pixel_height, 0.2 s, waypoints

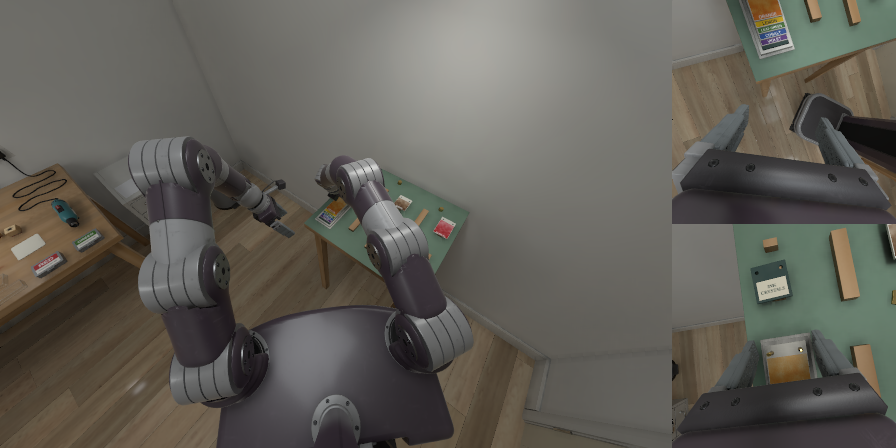R 38 719 637, 31 87 39, 79 -1 -61, 75. L -176 650 447, 43 90 8, 38 -10 -92, 94. Base. Camera 761, 0 83 56, 100 0 0

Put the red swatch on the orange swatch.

R344193050500500500500 L285222112500500500500 B500500500
